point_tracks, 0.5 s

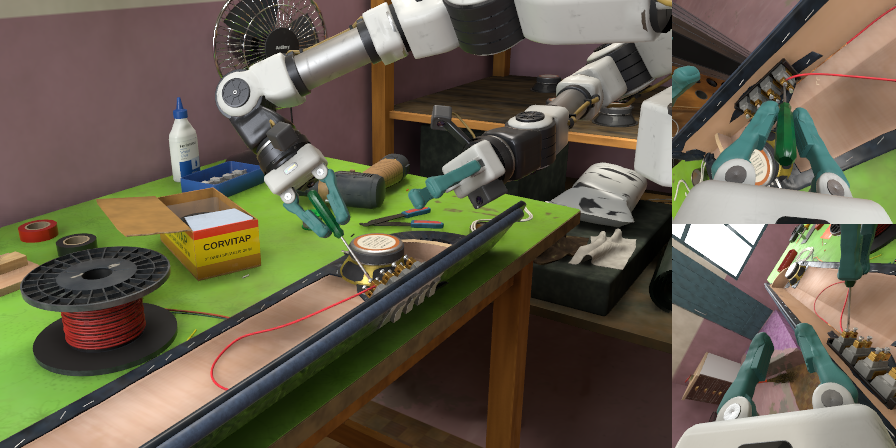R 110 -38 824, -76 36 -54, -44 32 84, 22. L -6 -4 859, 56 81 -19, -80 59 14, 11. Camera 423, -3 -94 -35
0: (494.0, 158.1, 0.888)
1: (439.0, 183.6, 0.806)
2: (419.3, 196.6, 0.841)
10: (276.4, 143.1, 0.881)
11: (319.9, 227.4, 0.861)
12: (340.1, 212.4, 0.856)

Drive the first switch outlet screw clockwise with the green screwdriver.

0: (494.1, 158.0, 0.888)
1: (439.1, 183.6, 0.806)
2: (419.4, 196.6, 0.841)
10: (274.4, 142.5, 0.882)
11: (321.6, 223.8, 0.860)
12: (334.8, 214.3, 0.859)
